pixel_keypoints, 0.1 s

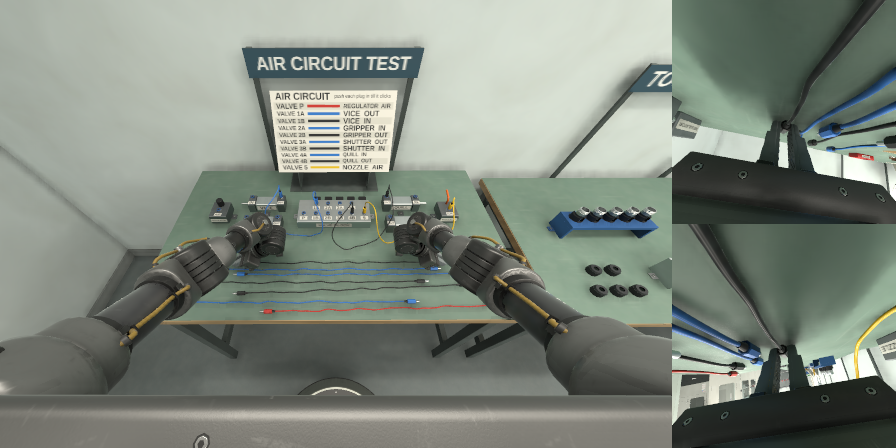R 378 129 870, 77 39 50, -1 -78 62, 12. L -353 133 867, -76 40 51, 0 78 -62, 12. Base. Head 0 52. Camera 777, 0 -62 -78

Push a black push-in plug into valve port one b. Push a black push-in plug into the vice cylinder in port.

R584534498604555502603548494 L421535499400556503402549495 B500500500
